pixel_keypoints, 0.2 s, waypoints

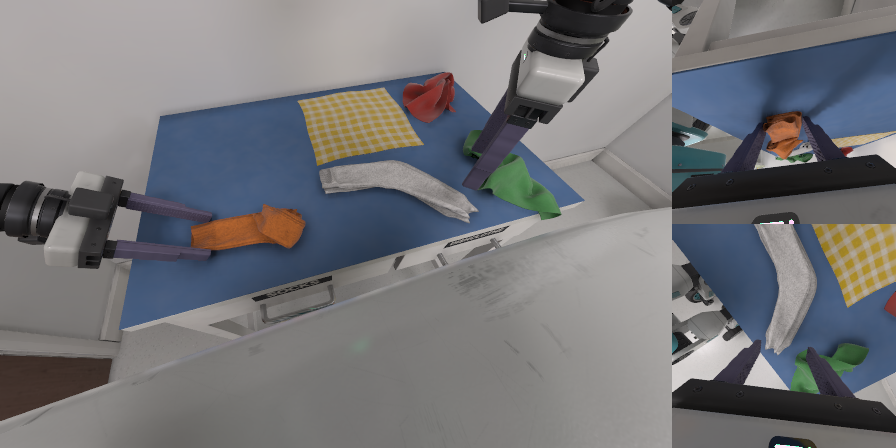R 241 -104 389, 0 53 85, 44 -76 48, 84. L -241 19 412, 72 19 67, -25 -82 51, 69. Base. Head -19 58. Camera 1137, 0 -53 -85

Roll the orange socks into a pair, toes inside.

R690299500 L275495499367487497365545503 B500500500
